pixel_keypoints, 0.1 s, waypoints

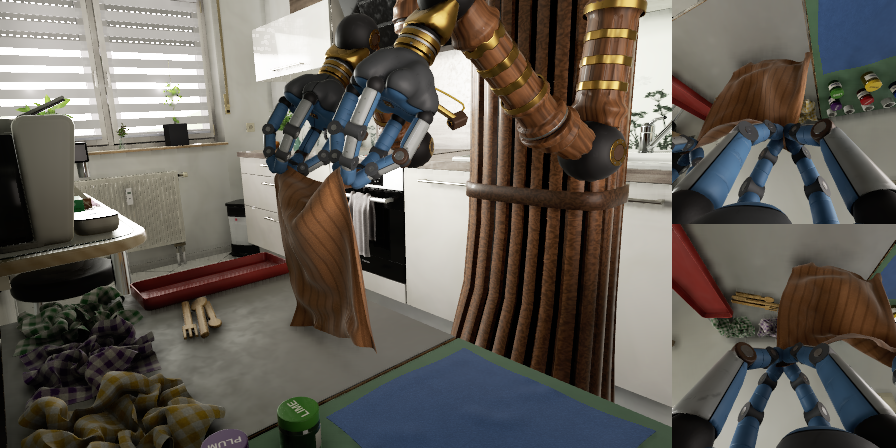R -90 -96 783, -46 87 -19, -5 -24 -97, 4, tips 0 -12 177, 10 -2 176, -2 11 176, -13 2 177. L 22 -69 635, -46 89 3, 80 43 -41, 3, tips 0 11 177, 11 -2 177, 0 -11 177, -12 3 178. Base. Camera 1100, -5 -97 -22

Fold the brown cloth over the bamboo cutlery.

R475324493443413489441406495t500509495i488501492m501486492r515499491 L548300487515421492505414490t500492496i486502491m500515491r516497490 B500500500
